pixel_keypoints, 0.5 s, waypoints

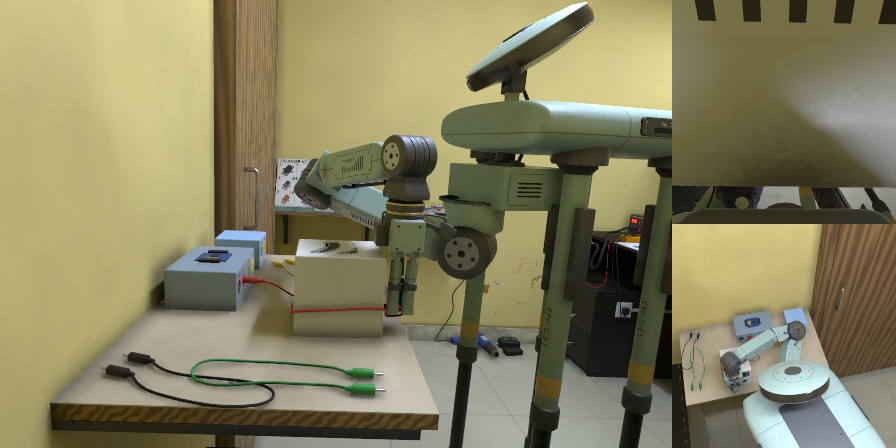R 107 133 762, -4 98 17, -5 -17 98, 12. Base. Camera 307, 4 -98 -17

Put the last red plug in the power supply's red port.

R562512501557618509556611494 B500500500
